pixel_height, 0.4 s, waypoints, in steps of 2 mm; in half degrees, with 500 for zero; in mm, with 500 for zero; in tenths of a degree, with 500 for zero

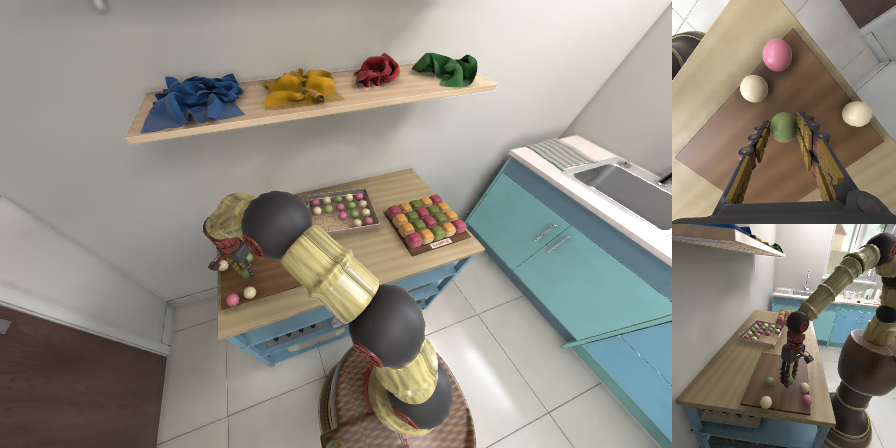R -355 812 426, 0 100 0, -92 0 39, 43. Base. Camera 1741, 0 77 64, 100 -1 0

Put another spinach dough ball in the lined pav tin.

R279249475500500500499
